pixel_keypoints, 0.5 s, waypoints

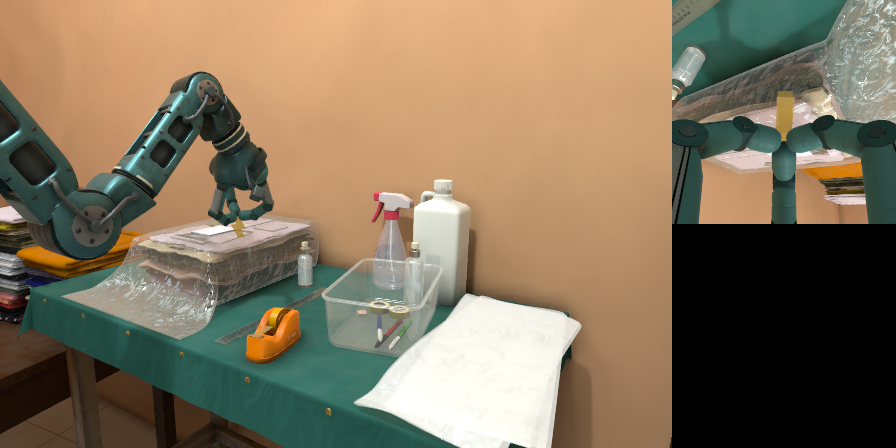R -185 -10 916, -16 77 61, -99 -16 -6, 2, tips 0 -12 136, 10 6 136, -4 2 134. Camera 351, 0 -98 -21

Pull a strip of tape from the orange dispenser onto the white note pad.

R401415639383486614376484607t500503498i496497497m500500500
